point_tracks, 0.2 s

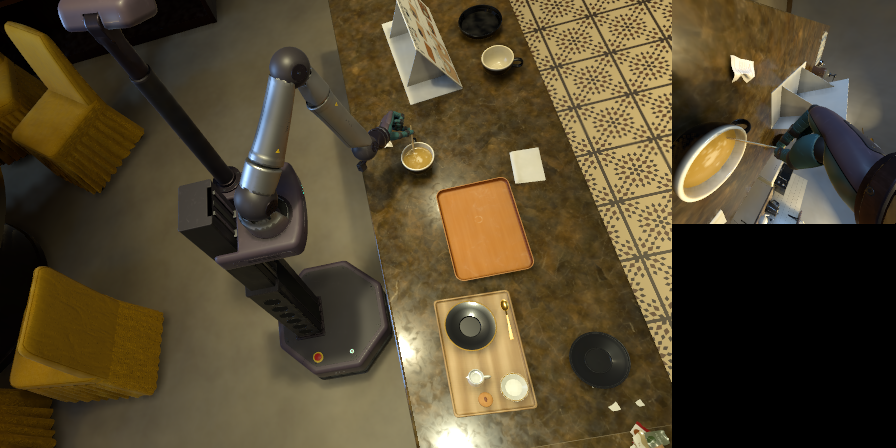R 234 -302 1661, 91 -2 42, -29 -76 59, 0, tips 15 38 125, 17 51 125, 6 45 65, -10 42 57, -22 41 52. Base. Camera 1532, -21 -41 -89
0: (375.2, 127.1, 1.611)
1: (409.1, 131.3, 1.655)
2: (406.8, 127.2, 1.666)
3: (0.015, 0.038, 0.125)
4: (0.017, 0.051, 0.125)
5: (0.006, 0.045, 0.065)
6: (-0.010, 0.042, 0.057)
7: (-0.022, 0.041, 0.052)
base: (0.000, 0.000, 0.000)

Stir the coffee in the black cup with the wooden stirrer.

0: (388.7, 130.4, 1.595)
1: (422.5, 134.6, 1.639)
2: (420.1, 130.4, 1.651)
3: (0.016, 0.046, 0.122)
4: (0.018, 0.043, 0.123)
6: (-0.010, 0.042, 0.058)
7: (-0.021, 0.041, 0.053)
